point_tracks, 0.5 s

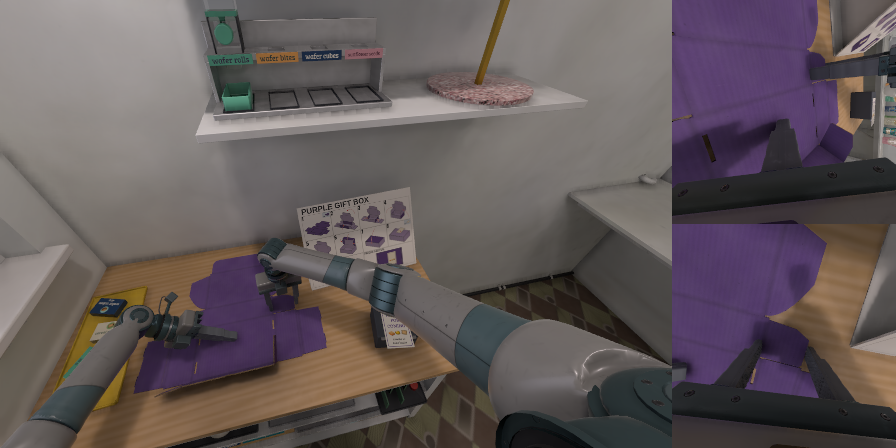R -178 268 902, -4 72 69, 94 -21 27, 73. L -318 345 816, 73 37 58, 65 -65 -40, 0. Base. Camera 820, 0 -74 -67
0: (278.7, 282.0, 0.819)
1: (268.7, 306.1, 0.889)
2: (296.0, 298.2, 0.914)
10: (190.6, 329.9, 0.747)
11: (233.0, 333.8, 0.812)
12: (229.7, 336.9, 0.820)
base: (0.000, 0.000, 0.000)

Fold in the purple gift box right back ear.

0: (280.0, 292.1, 0.797)
1: (266.2, 306.1, 0.884)
2: (293.7, 299.8, 0.910)
10: (193.9, 332.5, 0.755)
11: (235.1, 337.0, 0.820)
12: (231.8, 340.1, 0.828)
